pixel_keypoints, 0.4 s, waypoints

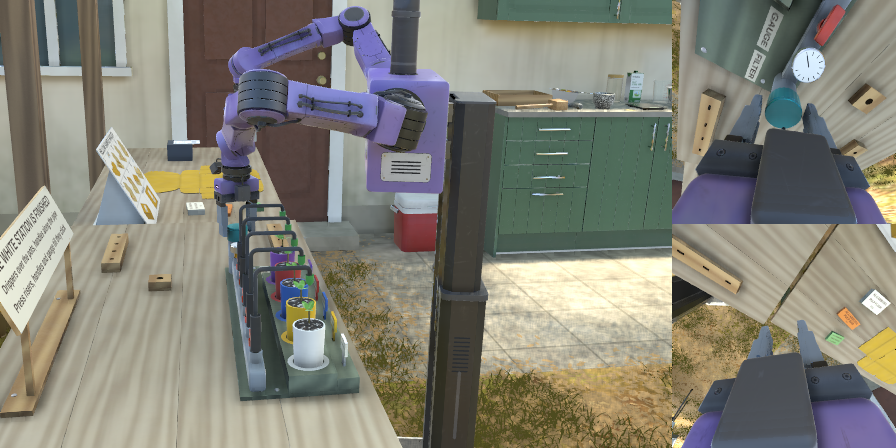R -262 -252 2159, -2 96 28, -83 -18 53, 38. L -234 12 1760, -2 96 28, -87 12 -48, 60. Base. Camera 626, 2 -96 -28

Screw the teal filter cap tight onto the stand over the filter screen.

L399409490384488489415481492 B500500500
